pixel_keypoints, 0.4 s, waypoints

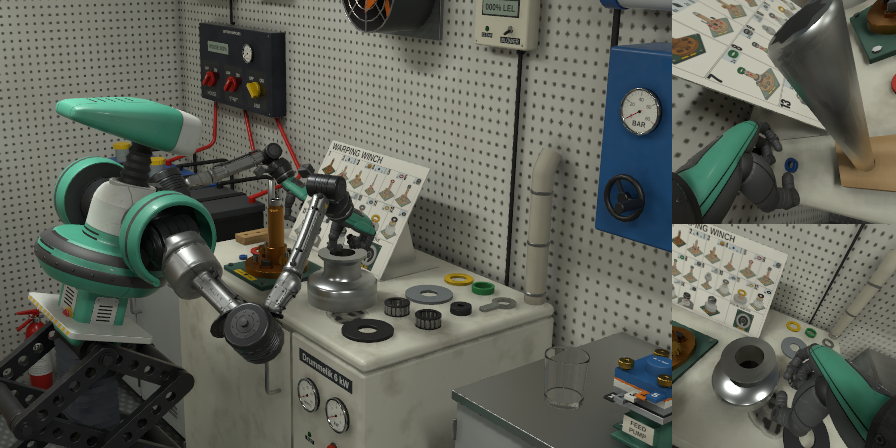R 20 59 2007, -20 82 54, 82 -16 54, 9, tips 18 30 106, 18 64 108, 7 43 74, -10 40 66, -21 39 59. L -98 2 2654, 1 96 29, -90 -12 41, 21, tips 17 -22 106, 17 -72 107, 6 -44 75, -10 -40 66, -21 -39 59. Base. Camera 1595, 0 -96 -29

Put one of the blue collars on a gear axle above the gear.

R520471500502541499515537501t500499500i500500500m500500500r500500500l500500500 L464451503457510504472513503t499500500i500500500m500500499r499500500l500500500 B500500500
